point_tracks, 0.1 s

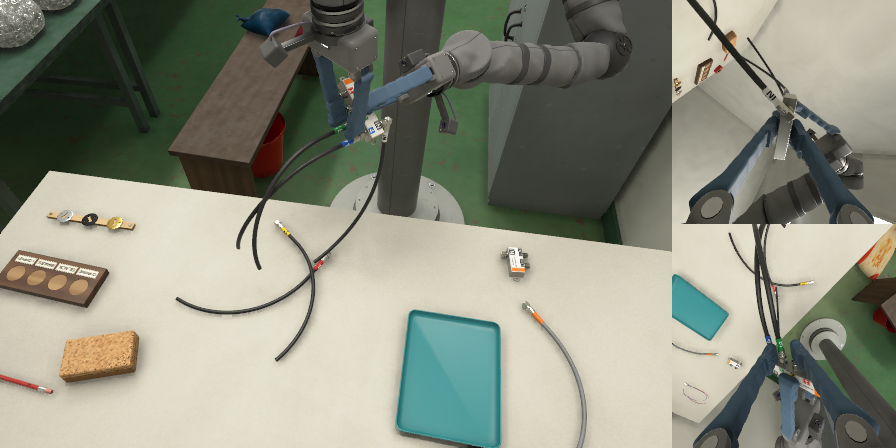R 15 -152 725, 8 60 80, -64 -58 49, 21. L 41 -180 747, -76 44 -47, 45 -16 -88, 16. Camera 753, -4 -62 -78
0: (339.7, 49.8, 0.629)
1: (354.2, 127.5, 0.715)
2: (336.4, 114.4, 0.735)
10: (415.3, 81.5, 0.804)
11: (367.7, 100.8, 0.731)
12: (355.8, 109.6, 0.763)

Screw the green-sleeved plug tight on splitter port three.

0: (340.3, 50.7, 0.630)
1: (354.7, 128.2, 0.716)
2: (336.6, 115.0, 0.736)
10: (416.4, 80.4, 0.801)
11: (366.5, 102.3, 0.735)
12: (358.6, 104.4, 0.752)
